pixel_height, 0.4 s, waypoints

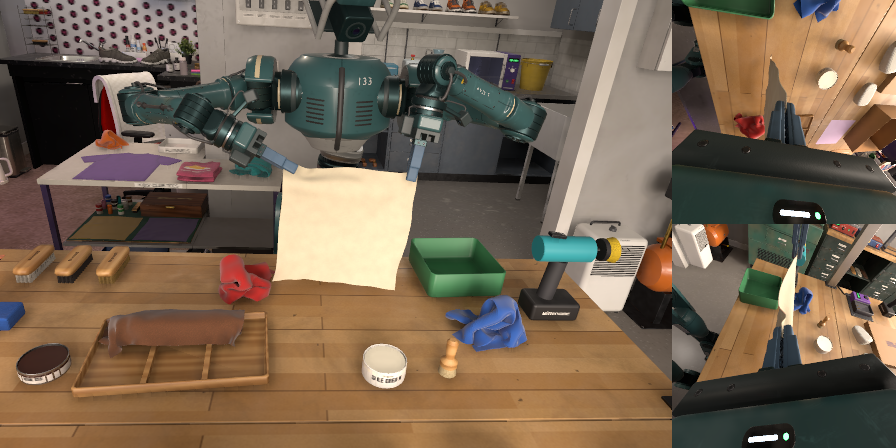R -75 297 886, 88 47 3, 27 -44 -86, 2. L 171 302 895, -15 97 -21, 3 -21 -98, 2. Base. Camera 604, 2 43 90, 100 -6 0

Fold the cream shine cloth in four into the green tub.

R291173294500501500498 L414176301501500498498 B500500500
